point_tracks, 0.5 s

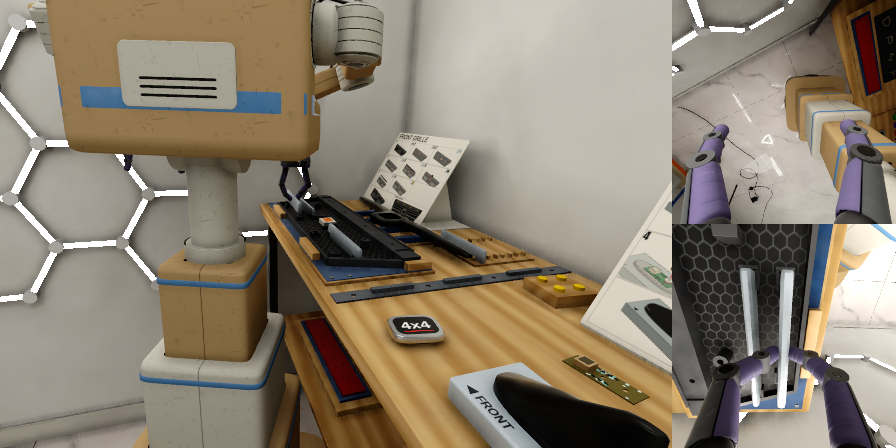R -134 -87 1231, -9 95 31, -94 2 -34, 6, tips 0 -12 145, 0 10 146. L -492 -154 1051, -3 96 27, 100 5 -5, 126, tips 0 75 146, 0 -74 147. Base. Camera 328, 3 -96 -27
0: (294.8, 157.8, 1.194)
1: (296.5, 195.7, 1.236)
2: (288.6, 195.6, 1.227)
3: (0.000, -0.012, 0.145)
4: (0.000, 0.010, 0.146)
10: (148.6, 120.2, 1.019)
11: (179.3, 167.3, 1.047)
12: (126.7, 165.0, 1.055)
13: (0.000, 0.075, 0.146)
14: (0.000, -0.074, 0.147)
base: (0.000, 0.000, 0.000)

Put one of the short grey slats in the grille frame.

0: (294.6, 160.2, 1.197)
1: (295.6, 197.9, 1.237)
2: (289.4, 197.9, 1.231)
3: (0.000, 0.007, 0.135)
4: (0.000, -0.018, 0.129)
10: (148.7, 120.2, 1.019)
11: (179.3, 167.3, 1.047)
12: (126.7, 165.0, 1.055)
